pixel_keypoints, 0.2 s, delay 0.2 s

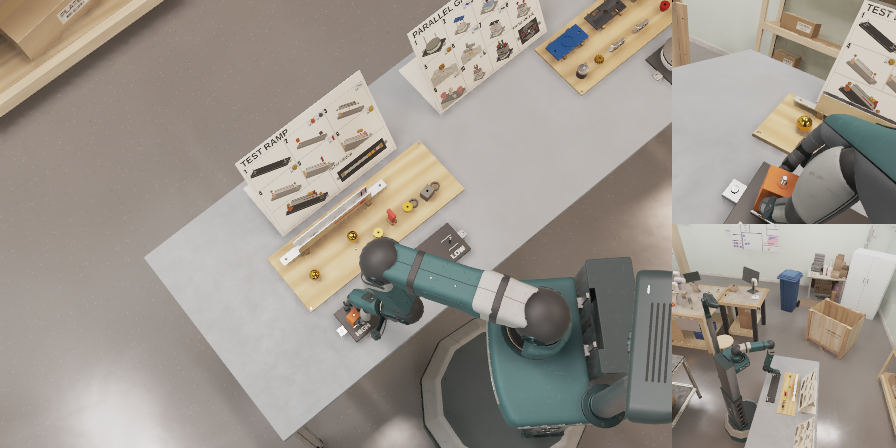R 46 248 2360, -23 54 81, -65 -70 29, 12, tips 14 27 124, 15 65 125, 6 45 63. Base. Camera 2363, -8 -32 -95

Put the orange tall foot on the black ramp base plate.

R537603506518640502514631500t501512497i501490497m500500500 B500500500
